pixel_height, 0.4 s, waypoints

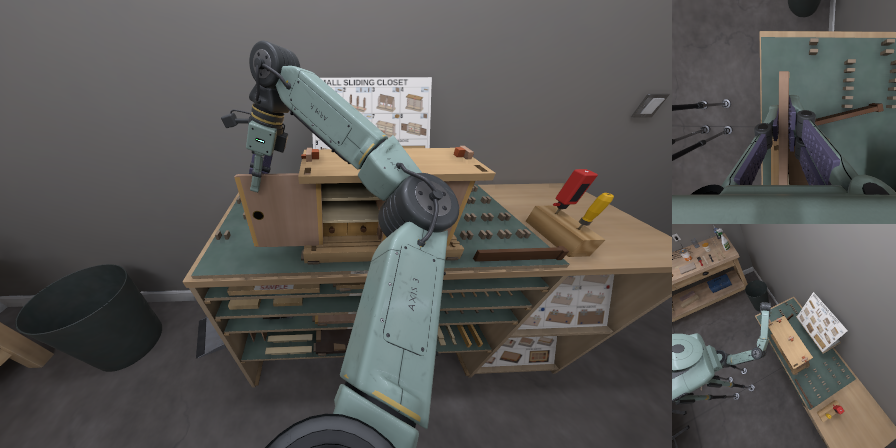R -194 251 496, -34 94 -2, -4 1 100, 9. Base. Camera 510, 0 60 80, 100 0 0

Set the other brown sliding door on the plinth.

R279182259500501501491 B500500500
